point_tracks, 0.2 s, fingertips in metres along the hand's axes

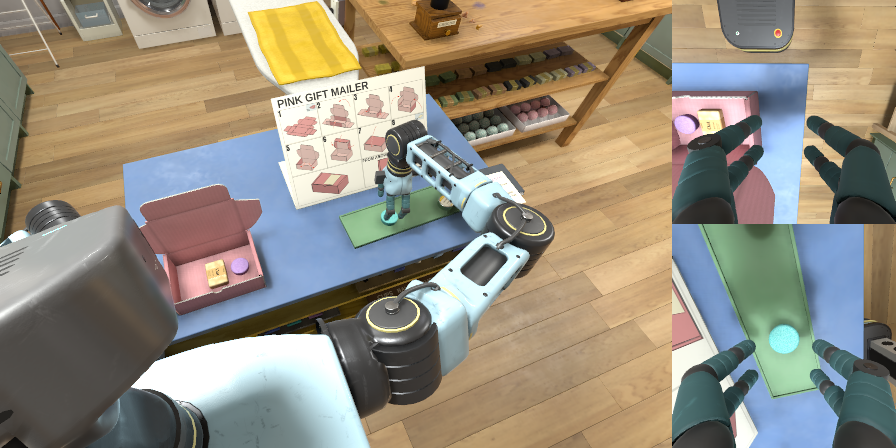R 142 -53 938, -2 56 83, 13 82 -55, 58, tips 19 -37 131, 19 37 131, -19 37 131, -19 -38 131. L -424 130 734, -2 56 83, -94 28 -21, 46, tips 19 31 131, 19 -31 131, -19 -31 131, -19 31 131. Base. Camera 1627, 2 -56 -83
0: (397.5, 171.2, 0.838)
1: (386.8, 190.8, 0.959)
2: (393.2, 214.8, 0.916)
3 thumb: (0.019, -0.037, 0.131)
4 index: (0.019, 0.037, 0.131)
5 middle: (-0.019, 0.037, 0.131)
6 ring: (-0.019, -0.038, 0.131)
10: (94.1, 258.9, 0.635)
11: (108.5, 292.2, 0.727)
12: (142.7, 282.0, 0.741)
13 thumb: (0.019, 0.031, 0.131)
14 index: (0.019, -0.031, 0.131)
15 middle: (-0.019, -0.031, 0.131)
16 ring: (-0.019, 0.031, 0.131)
base: (0.000, 0.000, 0.000)

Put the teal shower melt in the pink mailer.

0: (397.5, 172.9, 0.843)
1: (387.1, 193.1, 0.962)
2: (393.0, 215.1, 0.923)
3 thumb: (0.019, -0.032, 0.131)
4 index: (0.019, 0.032, 0.131)
5 middle: (-0.019, 0.032, 0.131)
6 ring: (-0.019, -0.032, 0.131)
10: (94.2, 258.8, 0.635)
11: (108.5, 292.1, 0.728)
12: (142.8, 281.9, 0.741)
14 index: (0.019, -0.032, 0.131)
